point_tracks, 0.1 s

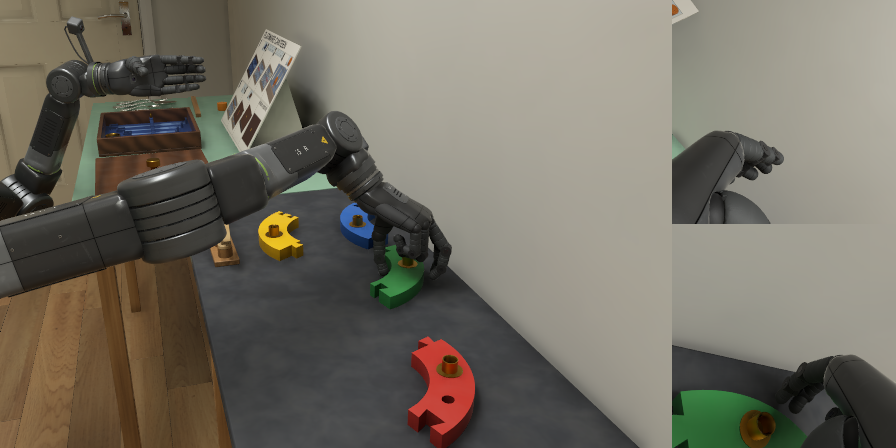R 109 66 976, 6 95 31, 97 2 -25, 61, tips 15 9 124, 24 85 125, 7 85 125, -10 40 66, -21 39 59. L -300 -285 1185, 72 18 -67, -69 29 -66, 96, tips 15 12 123, 21 -106 124, 4 -106 125, -13 -107 122, -28 -104 102. Camera 1255, 0 -93 -38
0: (405.3, 189.9, 0.939)
1: (381.0, 266.2, 0.986)
2: (434.8, 268.1, 0.965)
3: (0.015, 0.009, 0.124)
4: (0.024, 0.085, 0.125)
5: (0.007, 0.085, 0.125)
6: (-0.010, 0.040, 0.066)
7: (-0.021, 0.039, 0.059)
10: (136.9, 65.9, 1.266)
11: (142.5, 71.1, 1.147)
12: (197.1, 62.8, 1.224)
13: (0.015, 0.012, 0.123)
14: (0.021, -0.106, 0.124)
15: (0.004, -0.106, 0.125)
16: (-0.013, -0.107, 0.122)
17: (-0.028, -0.104, 0.102)

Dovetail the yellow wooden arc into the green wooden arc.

0: (397.2, 176.0, 0.940)
1: (373.0, 253.0, 0.986)
2: (427.2, 254.3, 0.967)
10: (136.9, 65.9, 1.266)
11: (142.5, 71.1, 1.147)
12: (197.1, 62.7, 1.224)
